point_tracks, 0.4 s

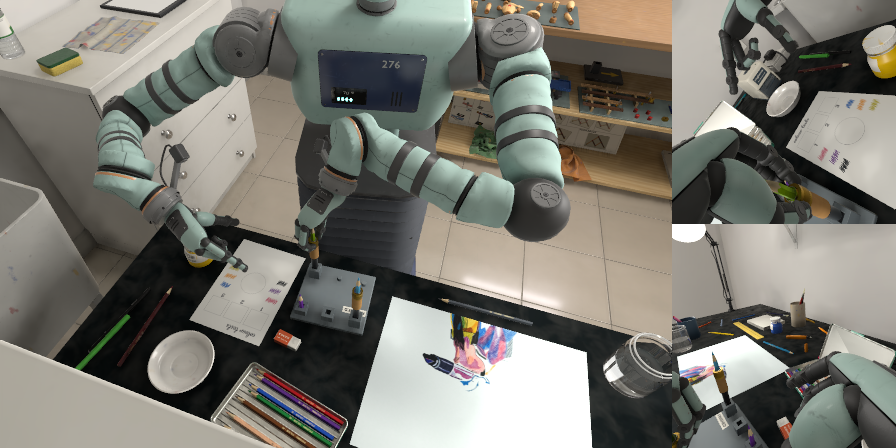R -162 33 680, 74 26 63, 28 73 -63, 61, tips 13 -11 103, 13 89 104, 5 36 62. L -41 29 756, 0 65 76, 64 -58 50, 11, tips 14 -27 104, 20 -51 105, 6 -49 105. Base. Camera 1457, 0 -66 -75
0: (164.6, 224.3, 0.605)
1: (233.9, 225.0, 0.705)
2: (240.3, 262.3, 0.654)
3: (0.013, -0.011, 0.103)
4: (0.013, 0.089, 0.104)
5: (0.005, 0.036, 0.062)
10: (309.6, 192.6, 0.665)
11: (318.5, 233.8, 0.764)
12: (307.1, 244.0, 0.748)
13: (0.014, -0.027, 0.104)
14: (0.020, -0.051, 0.105)
15: (0.006, -0.049, 0.105)
base: (0.000, 0.000, 0.000)

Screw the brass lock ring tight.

0: (164.8, 224.5, 0.605)
1: (234.0, 225.1, 0.705)
2: (240.5, 262.4, 0.654)
5: (0.005, 0.037, 0.061)
10: (309.8, 192.4, 0.666)
11: (318.4, 238.6, 0.757)
12: (307.5, 239.1, 0.756)
13: (0.014, -0.034, 0.102)
14: (0.019, -0.047, 0.104)
15: (0.006, -0.046, 0.104)
